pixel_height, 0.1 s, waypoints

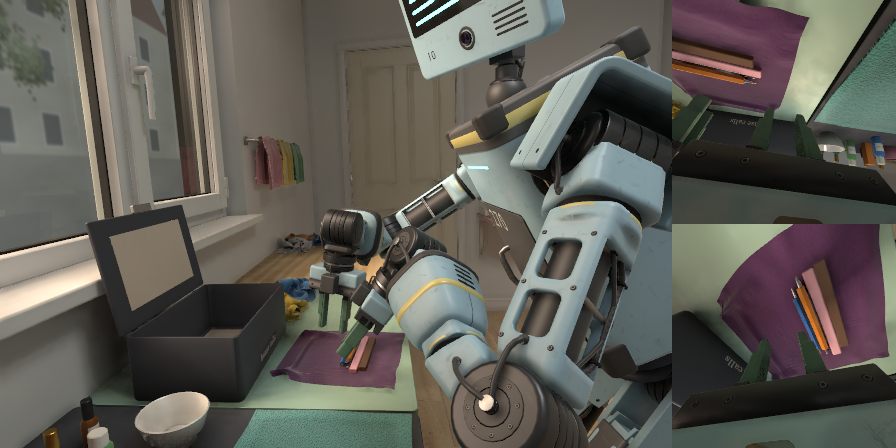R -24 326 817, -15 99 0, 87 13 -47, 39. L 4 309 673, -58 80 15, -24 0 -97, 29. Base. Camera 389, -1 14 99, 100 5 0

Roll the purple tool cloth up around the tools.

R341315072497527518497 L349345078503500510500 B500500500
